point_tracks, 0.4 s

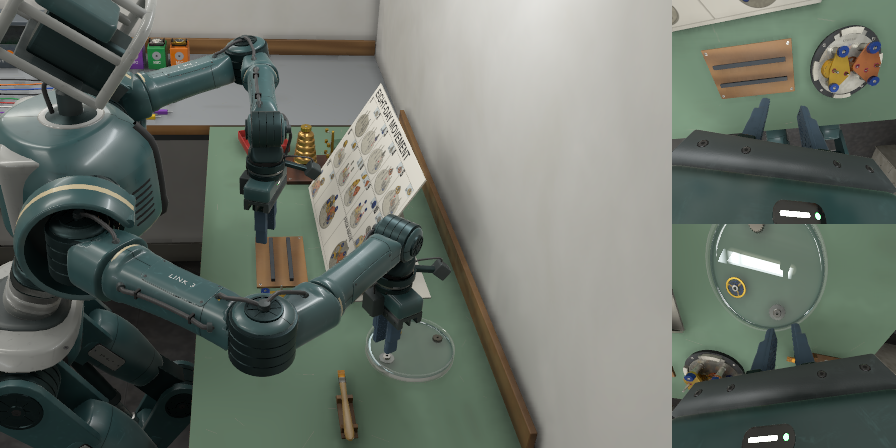R 82 194 1306, -6 83 55, 53 50 -69, 22. L -131 11 1457, -5 83 55, -24 52 -82, 40. Base. Camera 935, 5 -84 -55
0: (391.2, 282.5, 1.240)
1: (377.0, 331.6, 1.321)
2: (391.3, 346.6, 1.292)
10: (264.8, 172.8, 1.391)
11: (259.7, 237.4, 1.433)
12: (269.6, 220.4, 1.482)
base: (0.000, 0.000, 0.000)

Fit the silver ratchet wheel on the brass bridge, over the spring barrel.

0: (394.4, 285.4, 1.261)
1: (380.9, 333.5, 1.343)
2: (394.5, 348.4, 1.313)
10: (263.9, 136.1, 1.459)
11: (265.1, 199.1, 1.501)
12: (262.4, 183.4, 1.550)
